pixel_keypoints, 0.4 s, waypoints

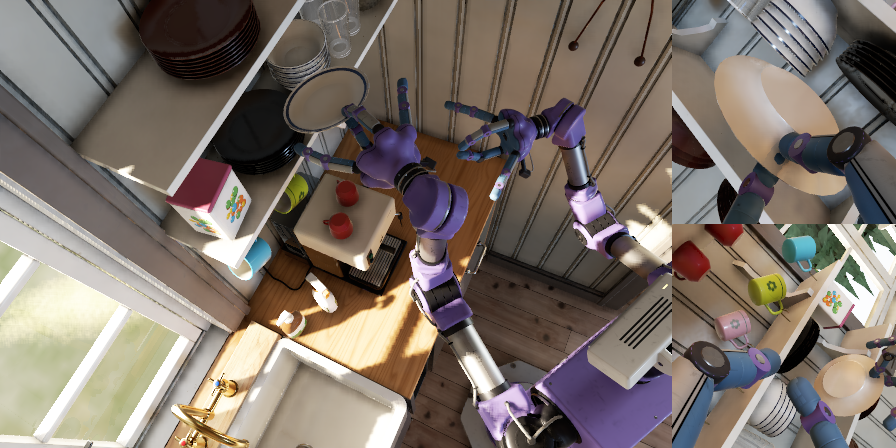R 324 -186 1259, -95 30 -3, -11 -43 -89, 15, tips 0 -17 179, 146 0 158, 0 17 178, -146 0 158. L 27 -208 975, -54 -67 50, 19 48 85, 0, tips 0 8 177, 127 0 172, 0 -10 178, -115 0 177. Camera 2530, -15 -42 -89

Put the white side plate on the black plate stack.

R671367500626393497627384503i500500501m500500500r500500500 L507390585462357559459348559t500484490i503500498m501535472r500500500
